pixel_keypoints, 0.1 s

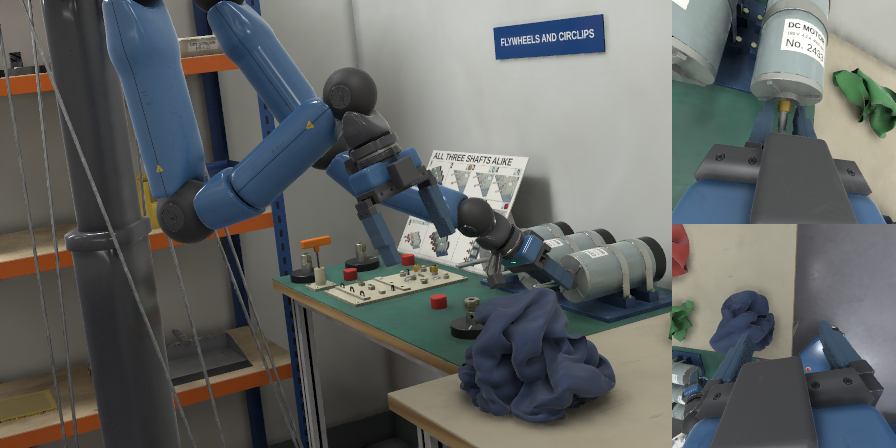R 113 25 1279, 42 91 4, -76 38 -53, 94. L 436 113 1803, 79 56 24, 38 -14 -91, 31. Camera 562, -11 -98 -18

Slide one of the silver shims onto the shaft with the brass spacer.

R544408500 L674532499
